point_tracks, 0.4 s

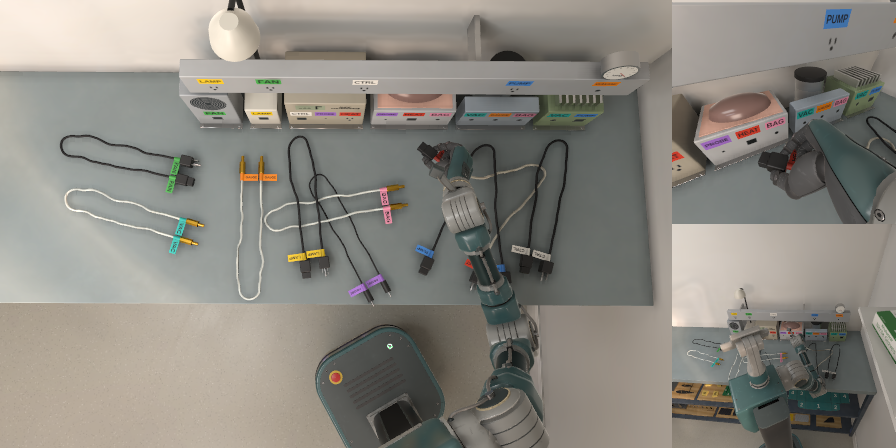R 228 -165 1219, -47 -28 84, 66 -75 11, 10, tips 17 29 124, 15 63 125, 7 45 63, -10 42 56, -22 42 51. Base. Camera 2125, 0 -13 -99
0: (465.8, 163.0, 1.119)
1: (427.4, 158.1, 1.217)
2: (435.4, 148.9, 1.221)
3: (0.017, 0.029, 0.124)
4: (0.015, 0.063, 0.125)
5: (0.007, 0.045, 0.063)
6: (-0.010, 0.042, 0.056)
7: (-0.022, 0.042, 0.051)
base: (0.000, 0.000, 0.000)

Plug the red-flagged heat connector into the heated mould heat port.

0: (452.6, 167.6, 1.116)
1: (422.5, 154.1, 1.218)
2: (429.5, 149.9, 1.220)
3: (0.020, 0.063, 0.109)
4: (0.022, 0.030, 0.109)
6: (-0.011, 0.043, 0.056)
7: (-0.021, 0.041, 0.052)
